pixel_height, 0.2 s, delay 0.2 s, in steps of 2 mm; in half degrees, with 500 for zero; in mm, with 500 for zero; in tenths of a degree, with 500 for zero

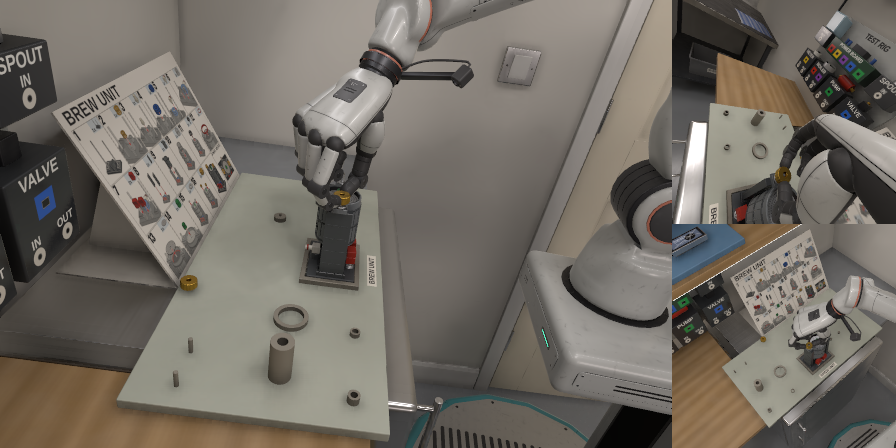R 44 333 628, 0 100 0, -68 0 -74, 6, tips 19 46 154, 30 84 156, 9 63 99, -14 59 88, -31 57 79. Base. Camera 1342, 6 51 86, 99 -12 0

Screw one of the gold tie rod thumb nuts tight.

R337202504500500500505t504495500i496504500m500500500r500500499l500500500 B500500500
